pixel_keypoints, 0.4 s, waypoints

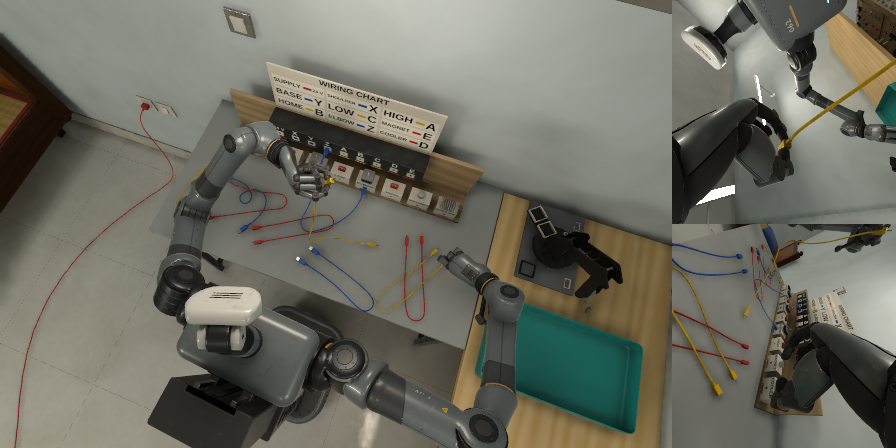R 362 112 1140, 17 -20 97, -84 -54 3, 16, tips 18 24 107, 26 69 109, 6 44 74, -13 41 66. L -12 -100 913, 99 12 -1, 11 -83 54, 0, tips 17 -33 108, 25 -56 109, 6 -45 64, -14 -43 57. Base. Camera 2108, 0 -34 -94

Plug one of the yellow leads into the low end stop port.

R625573500625560500612548500t500500500i500500500m500500500r500500500 L432451598476449615476455620t504483491i499517487m500500500r500500500 B500500500
